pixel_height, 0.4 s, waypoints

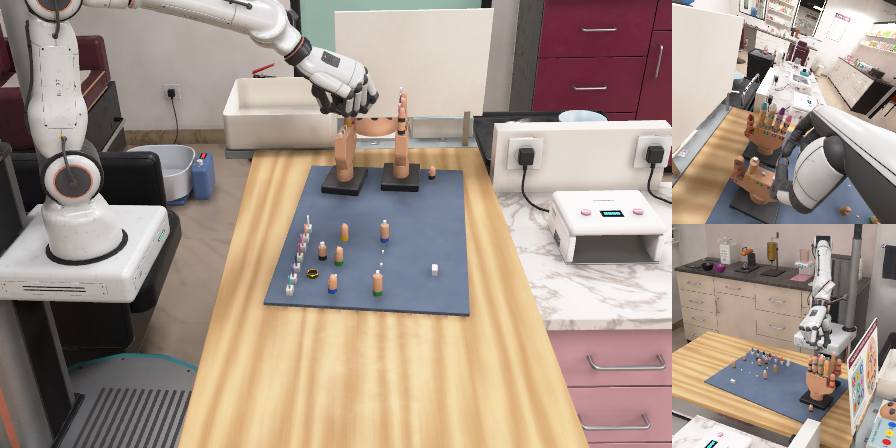R 16 631 1579, 12 95 29, 97 -6 -23, 7, tips 25 45 155, 26 82 157, 9 64 89, -15 61 80, -31 59 72. Base. Camera 823, -1 50 87, 100 2 0

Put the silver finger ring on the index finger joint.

R347103200505503500493t502516493i503485492m500500500r500500500l501500500 B500500500
